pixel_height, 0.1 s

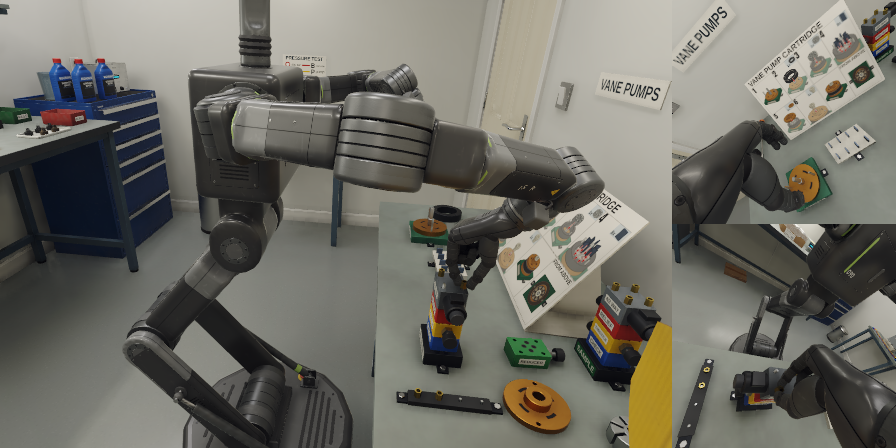R 231 358 575, 0 100 -1, -84 0 54, 0, tips 14 37 124, 16 57 125, 6 44 68, -10 40 60, -21 40 55. L 265 283 1035, 0 100 0, -99 0 11, 72, tips 15 -3 125, 23 -90 126, 6 -91 126, -10 -40 66, -22 -39 59. Base. Camera 530, 2 41 91, 100 -4 0

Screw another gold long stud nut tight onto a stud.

R464280172500564499501t503511496i502489496m500500498r500500498l500501498 L431162247500500500501t500501500i500500500m500500500r500500500l500500500 B500500500
